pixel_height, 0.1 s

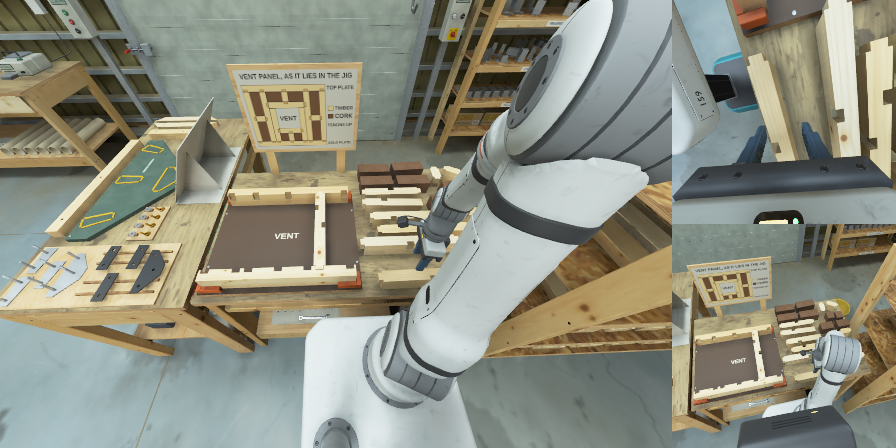R 249 595 332, -5 100 -6, 11 7 99, 50. Base. Head -2 52. Camera 718, 0 79 62, 100 0 0

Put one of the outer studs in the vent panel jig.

R428265107499483501500 B500500500 E500499
